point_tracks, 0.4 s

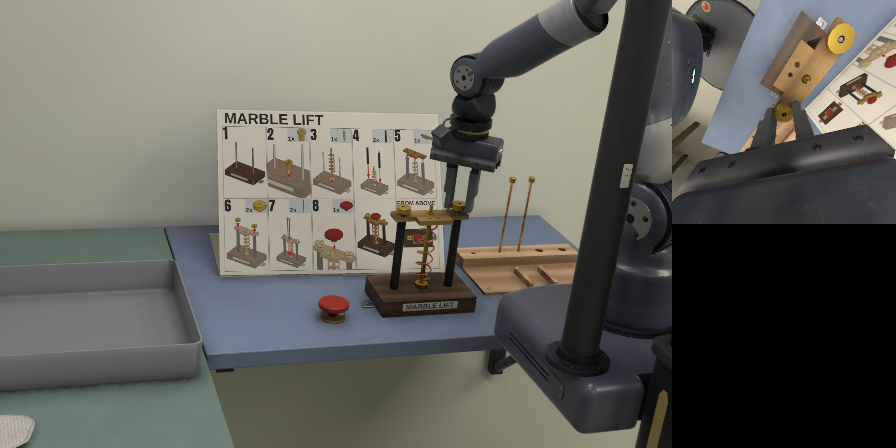R 210 -36 1748, -9 92 38, -92 -23 33, 25. Base. Camera 805, 9 -92 -38
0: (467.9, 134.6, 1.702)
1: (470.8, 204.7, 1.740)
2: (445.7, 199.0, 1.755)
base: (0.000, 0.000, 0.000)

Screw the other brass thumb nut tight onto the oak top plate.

0: (468.0, 134.8, 1.702)
1: (467.6, 205.5, 1.737)
2: (449.4, 198.5, 1.760)
